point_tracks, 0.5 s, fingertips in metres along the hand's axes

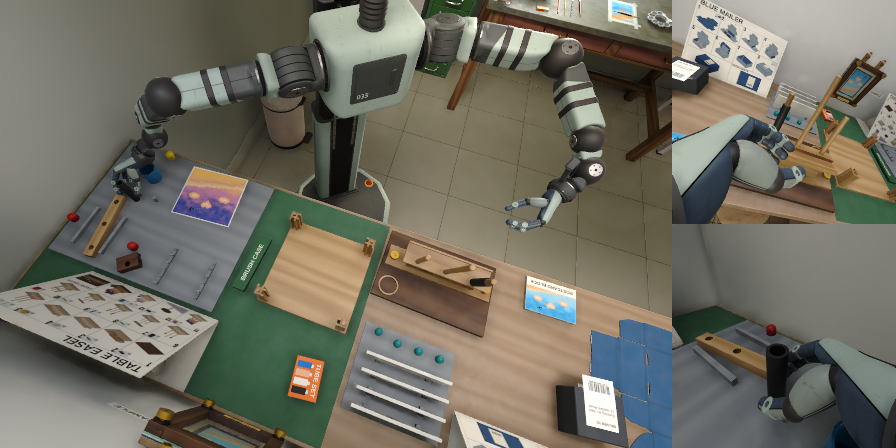R -660 -104 1019, -9 94 34, -100 -10 1, 36, tips 13 15 105, 20 63 106, 5 64 106, -8 34 55. L 441 -23 810, -94 7 33, -2 -99 16, 20, tips 12 -23 105, 18 -55 105, 3 -55 105, -10 -56 102. Base. Camera 962, 3 -42 -91
0: (122.0, 152.0, 0.978)
1: (136.0, 191.0, 1.019)
2: (118.5, 189.3, 1.019)
3 thumb: (0.013, 0.015, 0.105)
4 index: (0.020, 0.063, 0.106)
5 middle: (0.005, 0.064, 0.106)
6 ring: (-0.008, 0.034, 0.055)
10: (565.8, 210.0, 0.770)
11: (508.9, 206.4, 0.814)
12: (510.6, 221.8, 0.807)
13 thumb: (0.012, -0.023, 0.105)
14 index: (0.018, -0.055, 0.105)
15 middle: (0.003, -0.055, 0.105)
16 ring: (-0.010, -0.056, 0.102)
base: (0.000, 0.000, 0.000)

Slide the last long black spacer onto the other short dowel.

0: (122.0, 151.9, 0.978)
1: (134.0, 190.8, 1.019)
2: (120.4, 189.5, 1.019)
3 thumb: (0.013, 0.021, 0.105)
4 index: (0.020, 0.056, 0.106)
5 middle: (0.005, 0.056, 0.106)
6 ring: (-0.008, 0.033, 0.055)
10: (565.8, 210.0, 0.770)
11: (508.9, 206.5, 0.814)
12: (510.5, 221.7, 0.807)
14 index: (0.018, -0.056, 0.105)
